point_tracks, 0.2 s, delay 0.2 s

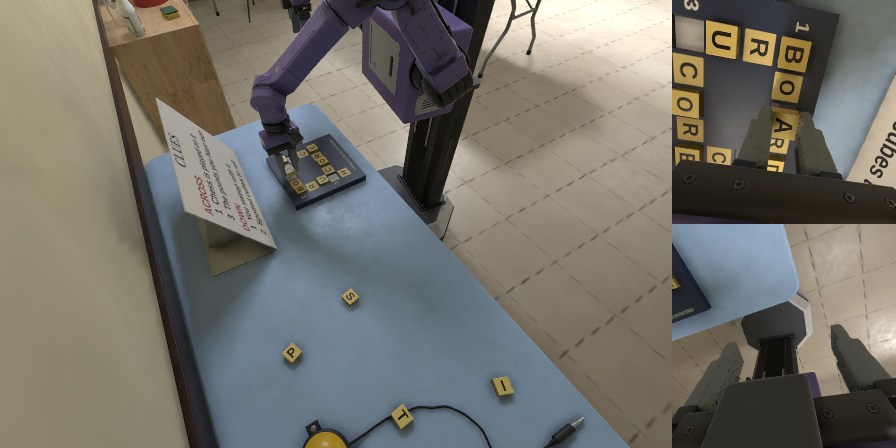R -100 -558 956, 5 60 80, -34 -74 58, 94. L -130 -154 899, 12 68 73, -88 41 -24, 27. Base. Camera 673, -5 -60 -80
0: (295.0, -14.3, 0.860)
1: (306.7, 42.0, 0.923)
2: (295.9, 26.3, 0.989)
10: (277.4, 128.9, 0.811)
11: (280.2, 170.4, 0.893)
12: (295.6, 164.2, 0.904)
base: (0.000, 0.000, 0.000)

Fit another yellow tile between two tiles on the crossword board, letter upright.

0: (295.1, -14.4, 0.860)
1: (306.8, 41.9, 0.923)
2: (296.0, 26.2, 0.989)
10: (277.6, 130.1, 0.816)
11: (284.8, 169.6, 0.900)
12: (291.4, 167.0, 0.905)
